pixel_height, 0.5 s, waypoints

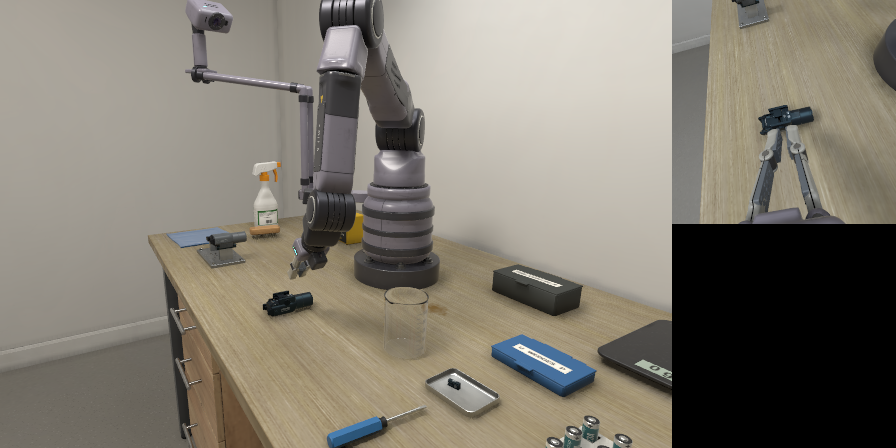R -69 270 737, -31 70 65, 88 -6 48, 6. Camera 371, 0 24 97, 100 0 0

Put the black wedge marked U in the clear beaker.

R296282077500500500502
